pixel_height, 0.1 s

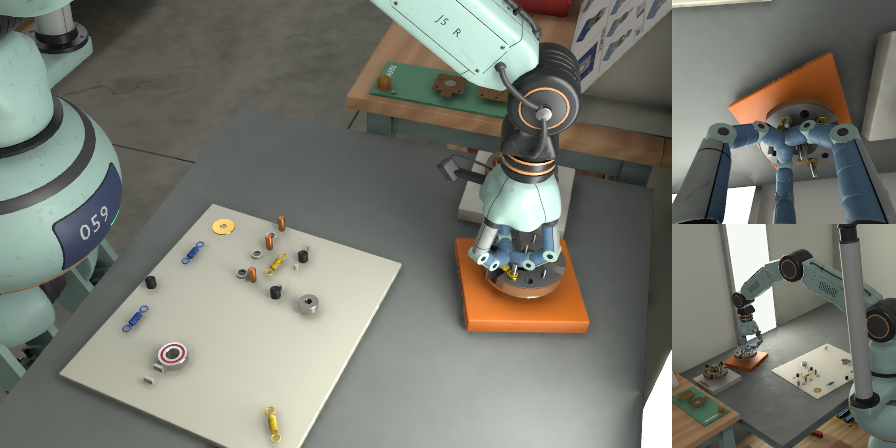R 210 656 657, 0 100 0, 85 0 53, 0, tips 0 -7 129, 6 4 131, -5 4 131. Base. Camera 717, 0 67 74, 100 0 0

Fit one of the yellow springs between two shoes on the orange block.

R505260063499500500500t500502500i495497496m505496496 B500500500
